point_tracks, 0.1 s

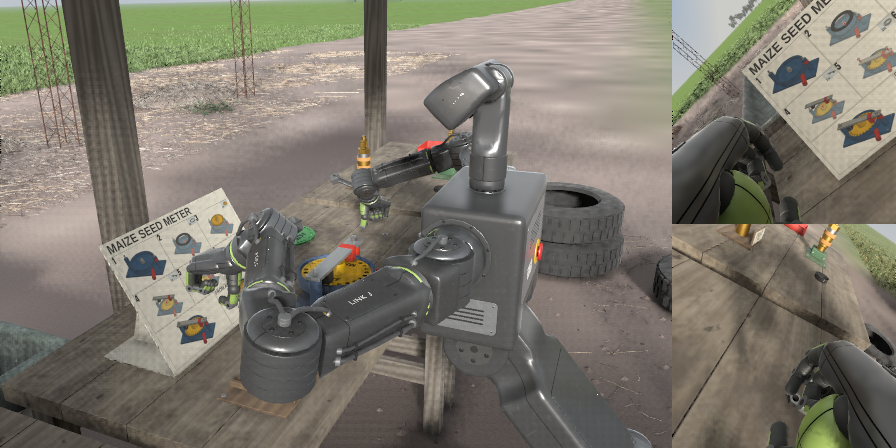R 101 2 1882, -7 85 52, 48 -43 76, 16, tips 17 25 107, 17 69 108, 6 43 74, -10 40 66, -22 39 59. L -226 140 1110, -22 88 43, 84 40 -38, 15, tips 17 -26 106, 17 -69 108, 6 -43 74, -10 -40 66, -22 -39 60. Base. Camera 714, -2 -94 -35
0: (371.8, 189.4, 1.819)
1: (365.1, 226.1, 1.868)
2: (370.3, 221.1, 1.895)
3: (0.017, 0.025, 0.107)
4: (0.017, 0.069, 0.108)
5: (0.006, 0.043, 0.074)
6: (-0.010, 0.040, 0.066)
7: (-0.022, 0.039, 0.059)
10: (220.3, 242.9, 1.059)
11: (218.2, 304.1, 1.104)
12: (203.5, 295.4, 1.117)
13: (0.017, -0.026, 0.106)
14: (0.017, -0.069, 0.108)
15: (0.006, -0.043, 0.074)
16: (-0.010, -0.040, 0.066)
17: (-0.022, -0.039, 0.060)
base: (0.000, 0.000, 0.000)

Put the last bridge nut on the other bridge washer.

0: (381.2, 191.3, 1.853)
1: (376.1, 228.5, 1.894)
2: (381.9, 224.2, 1.921)
7: (-0.021, 0.039, 0.059)
10: (220.2, 242.8, 1.059)
11: (218.2, 303.9, 1.104)
12: (203.4, 295.3, 1.117)
16: (-0.010, -0.041, 0.065)
17: (-0.021, -0.039, 0.059)
